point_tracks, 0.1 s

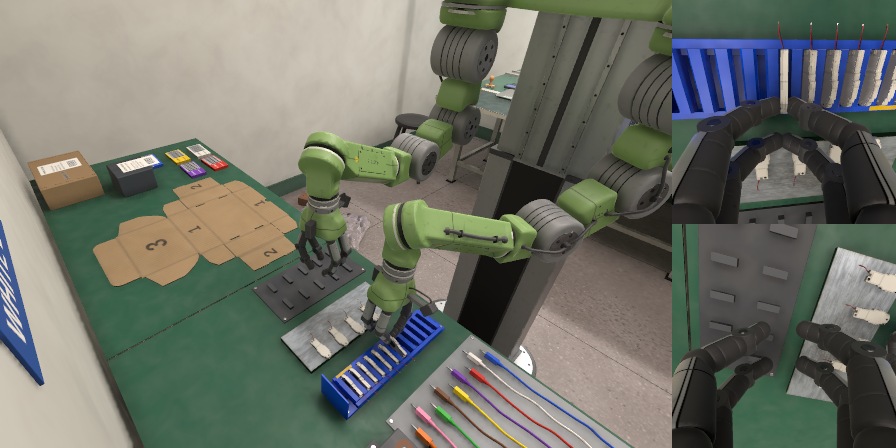R -29 86 793, -3 81 58, 84 34 -43, 21, tips 19 -19 146, 18 19 146, -18 18 146, -18 -19 146. L 95 216 732, -10 85 52, -75 28 -60, 1, tips 19 8 146, 18 -9 146, -18 -6 146, -18 4 146. Base. Camera 636, 2 -81 -59
0: (322.3, 217.3, 0.723)
1: (314.2, 258.5, 0.802)
2: (329.7, 265.7, 0.784)
3: (0.019, -0.019, 0.146)
4: (0.018, 0.019, 0.146)
5: (-0.018, 0.018, 0.146)
6: (-0.018, -0.019, 0.146)
10: (393.1, 284.5, 0.669)
11: (378.6, 331.8, 0.726)
12: (385.4, 327.2, 0.738)
13: (0.019, 0.008, 0.146)
14: (0.018, -0.009, 0.146)
15: (-0.018, -0.006, 0.146)
16: (-0.018, 0.004, 0.146)
base: (0.000, 0.000, 0.000)

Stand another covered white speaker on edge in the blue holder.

0: (322.2, 217.4, 0.723)
1: (314.2, 258.6, 0.802)
2: (329.6, 265.8, 0.784)
4: (0.018, 0.018, 0.146)
10: (393.8, 286.2, 0.669)
11: (379.3, 333.3, 0.726)
12: (385.9, 328.8, 0.738)
13: (0.019, -0.003, 0.141)
14: (0.018, 0.008, 0.139)
15: (-0.018, 0.007, 0.139)
16: (-0.018, -0.010, 0.138)
